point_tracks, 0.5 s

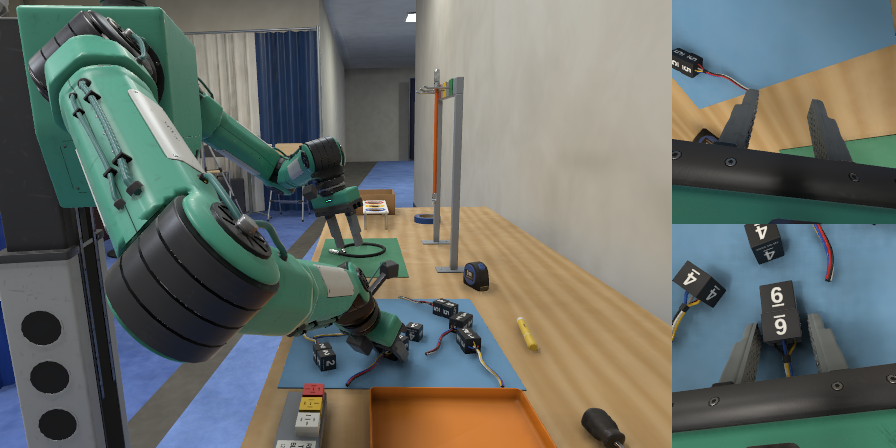R 98 229 827, 45 61 65, 76 13 -64, 43. L 29 40 1052, 30 94 18, -74 11 67, 46. Base. Camera 415, -2 -98 -21
0: (362.2, 317.4, 0.749)
1: (374.8, 343.6, 0.847)
2: (403.9, 354.3, 0.807)
10: (332.3, 191.2, 1.031)
11: (337.1, 241.6, 1.074)
12: (358.7, 239.3, 1.030)
base: (0.000, 0.000, 0.000)

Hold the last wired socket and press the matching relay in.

0: (366.9, 292.5, 0.748)
1: (377.6, 322.1, 0.846)
2: (407.3, 331.4, 0.807)
10: (320.2, 199.1, 1.060)
11: (341.6, 241.4, 1.112)
12: (359.0, 235.6, 1.062)
